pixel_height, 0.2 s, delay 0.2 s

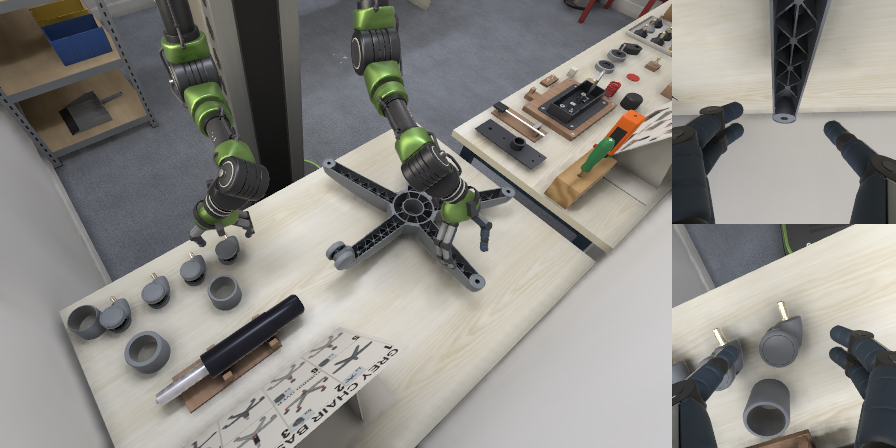R -232 772 484, -6 98 16, 93 0 37, 90, tips 0 -54 145, 12 52 147, -12 53 147. L 328 730 426, 27 79 -55, 90 0 43, 79, tips 0 49 145, 12 -47 147, -12 -48 147. Base. Camera 855, 4 83 56, 100 -4 0

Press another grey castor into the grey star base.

R222235080504500502501t500500500i500501500m500500500 L466252125500500500501t500500500i500500500m500500500 B500500500
